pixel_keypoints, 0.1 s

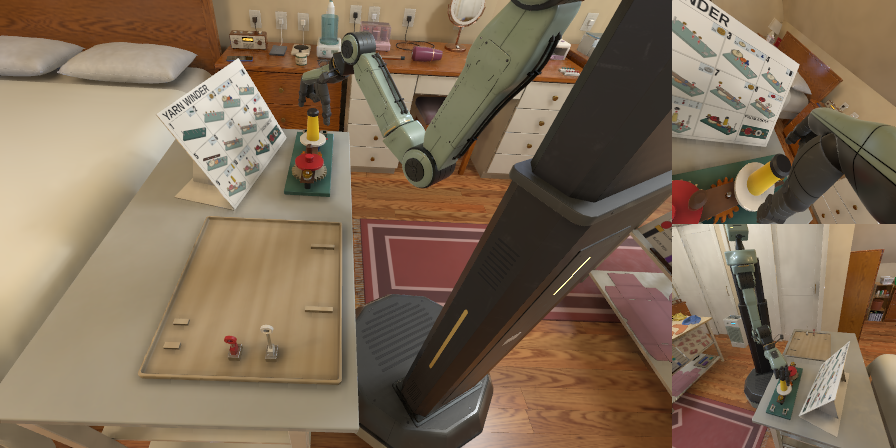R -72 -361 1016, -13 64 76, -68 -61 40, 73, tips 20 -7 148, 20 116 151, 8 52 90, -13 48 79. Base. Camera 630, 5 -71 -70

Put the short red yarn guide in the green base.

R478278478483344483466326477t500512500i500493499m500500499r500500500 B500500500
